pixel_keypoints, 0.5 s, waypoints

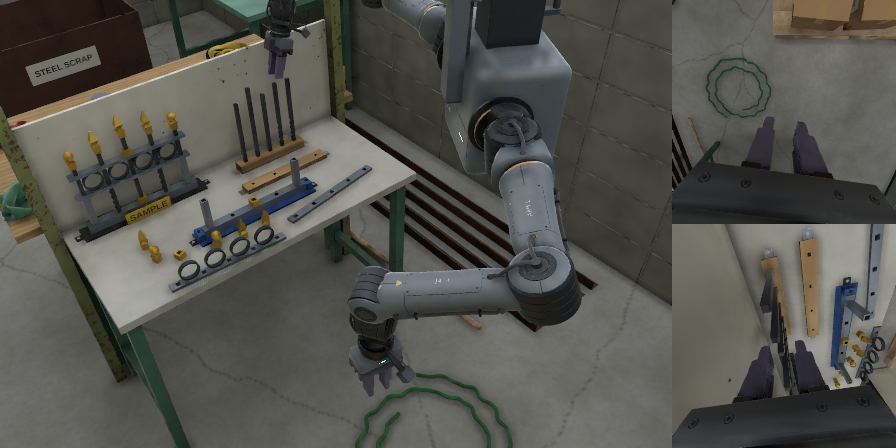R -195 -491 2000, -16 84 53, 59 51 -63, 30. L 83 328 1264, 5 75 66, -89 33 -30, 26. Base. Camera 1260, -5 -75 -66

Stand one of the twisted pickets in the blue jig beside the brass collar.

R443223510435273509443281510 L539683500529744500549730500 B500500500
